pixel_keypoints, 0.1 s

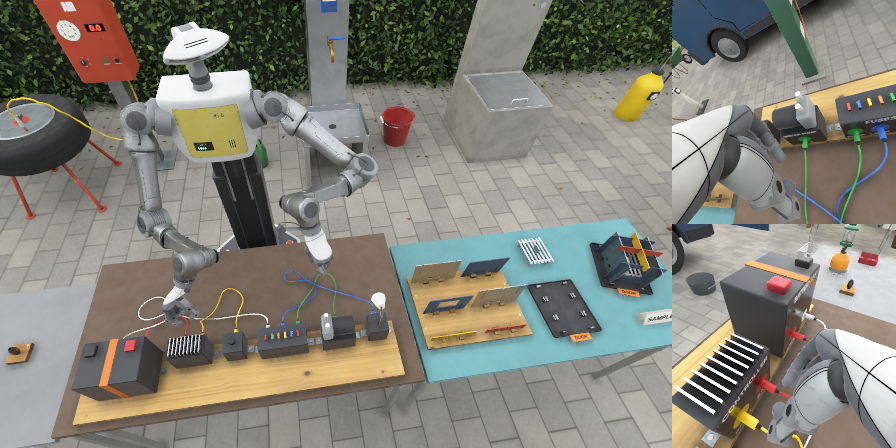R -518 339 1228, 30 83 47, -94 35 -1, 11, tips 17 32 122, 18 70 123, 7 47 78, -11 43 70. L -70 139 1206, -11 49 86, -58 -74 35, 12, tips 16 -31 122, 18 -71 123, 7 -47 80, -11 -43 71. Base. Camera 2114, 1 -61 -79

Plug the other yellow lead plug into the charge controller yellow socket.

R316600466344628481333638477t500499500i501499500m499500502r500500500 L481537500475553501482567498t500500500i500500500m500500500r500500500 B500500500
